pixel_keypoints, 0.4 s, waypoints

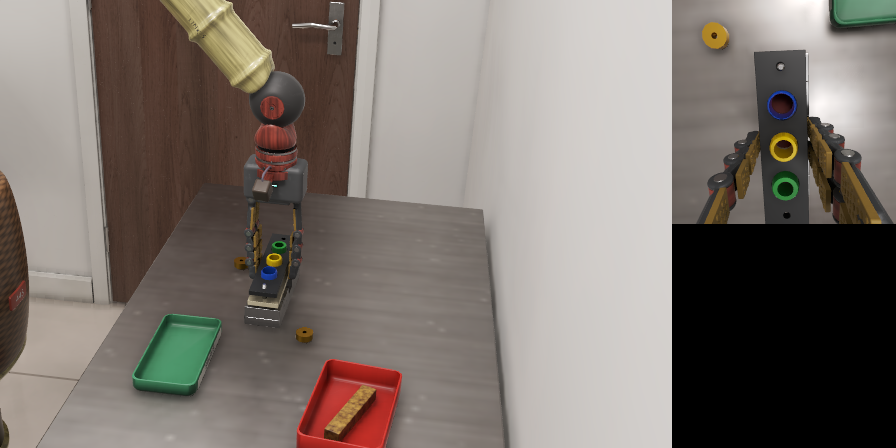R -99 64 1390, -5 89 45, -99 -11 11, 47. Camera 747, 5 -89 -45

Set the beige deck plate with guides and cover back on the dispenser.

R439465504456568503420562503
